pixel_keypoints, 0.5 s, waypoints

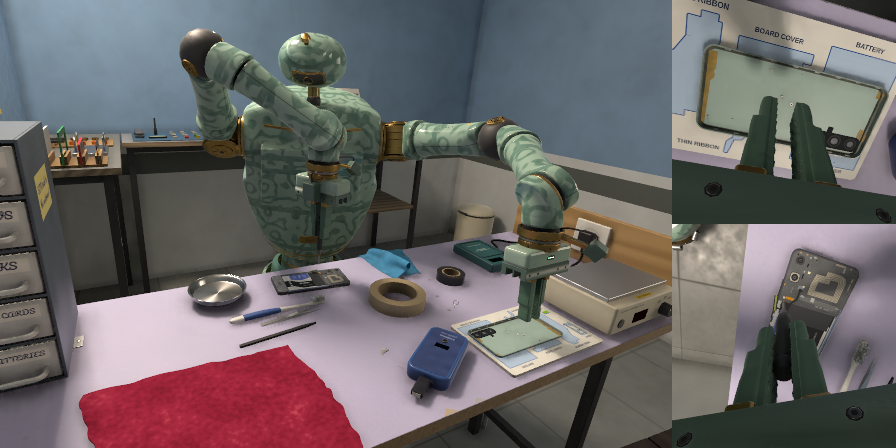R -34 16 878, -6 94 33, 79 25 -57, 11. L 335 153 703, -1 97 24, -88 10 -47, 12. Base. Camera 419, 5 -94 -34

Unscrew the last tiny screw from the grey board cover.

R486433502480511498487515505 L700531500 B500500500
